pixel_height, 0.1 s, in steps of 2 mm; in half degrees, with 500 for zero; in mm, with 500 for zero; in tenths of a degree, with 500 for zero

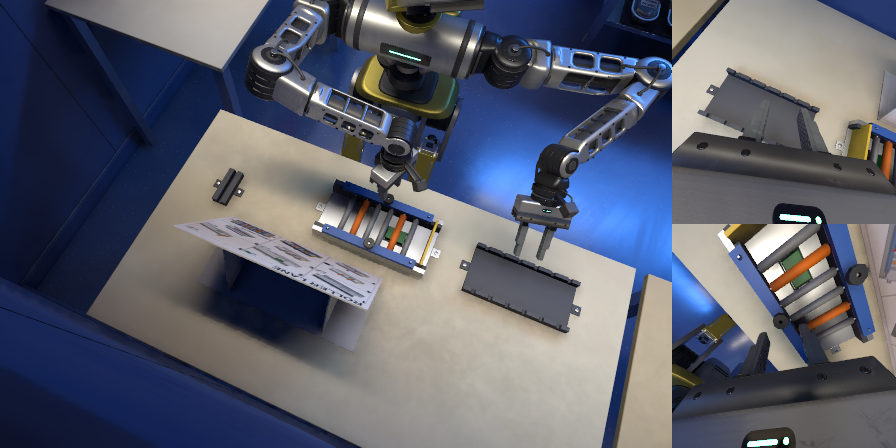R 138 1008 529, 1 100 -4, -68 -2 -73, 42. L 437 978 355, -13 71 -70, -98 0 19, 39. Base. Camera 1979, 1 92 40, 100 -1 0

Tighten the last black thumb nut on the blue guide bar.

R388185492490512495500 L528251500 B500500500
